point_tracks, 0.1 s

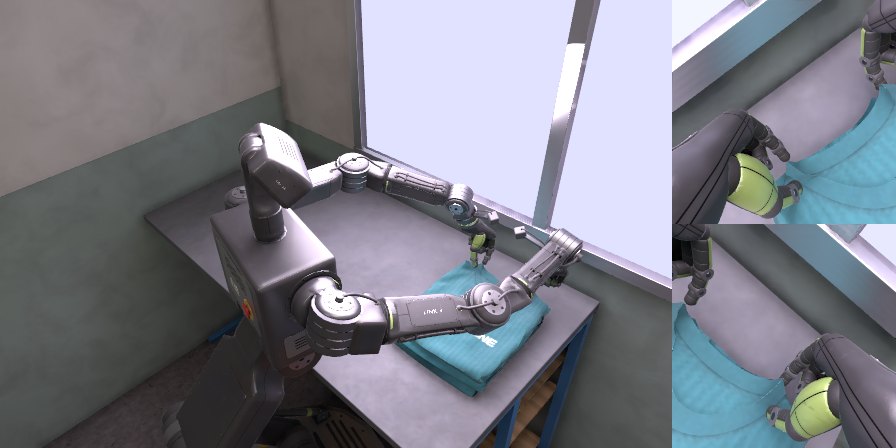R 524 176 1356, -24 84 49, 55 -30 78, 13, tips 14 27 124, 15 67 125, 7 43 74, -10 40 63, -22 39 59. L 412 107 1450, -4 95 32, -81 16 -56, 13, tips 15 -27 124, 16 -67 125, 6 -43 74, -10 -40 66, -22 -39 60. Base. Camera 1061, -7 -80 -60
0: (551.6, 252.4, 1.297)
1: (529.8, 291.4, 1.343)
2: (532.9, 286.4, 1.369)
3: (0.014, 0.027, 0.124)
4: (0.015, 0.067, 0.125)
5: (0.007, 0.043, 0.074)
6: (-0.010, 0.040, 0.063)
7: (-0.022, 0.039, 0.059)
10: (484.7, 220.8, 1.412)
11: (475.4, 261.8, 1.441)
12: (483.0, 259.5, 1.460)
13: (0.015, -0.027, 0.124)
14: (0.016, -0.067, 0.125)
15: (0.006, -0.043, 0.074)
16: (-0.010, -0.040, 0.066)
17: (-0.022, -0.039, 0.060)
base: (0.000, 0.000, 0.000)

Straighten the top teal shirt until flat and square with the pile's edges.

0: (552.0, 252.5, 1.298)
1: (530.1, 291.4, 1.343)
2: (533.3, 286.4, 1.370)
3: (0.015, 0.026, 0.124)
5: (0.007, 0.043, 0.075)
6: (-0.010, 0.040, 0.065)
7: (-0.021, 0.039, 0.060)
10: (484.9, 220.2, 1.411)
11: (475.7, 261.3, 1.440)
12: (483.2, 259.0, 1.458)
13: (0.016, -0.028, 0.124)
17: (-0.021, -0.039, 0.060)
